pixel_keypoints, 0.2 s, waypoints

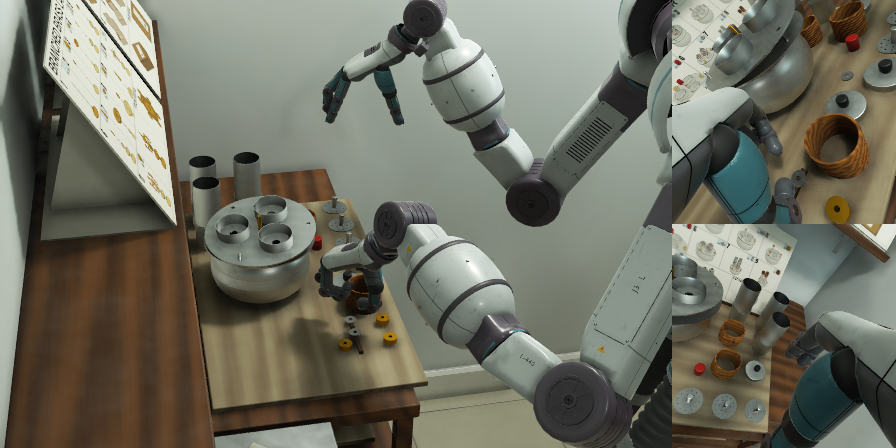R 60 -227 2128, -1 85 52, -99 -7 10, 119, tips 21 -14 152, 30 130 154, 6 130 155. L 24 152 1898, -1 86 52, 88 25 -40, 18, tips 24 -31 133, 25 -85 135, 9 -54 93. Base. Camera 1174, 1 -85 -52

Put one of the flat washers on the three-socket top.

R528258500 L513549504522634504502624505t500500500i500500500m499500500 B500500500
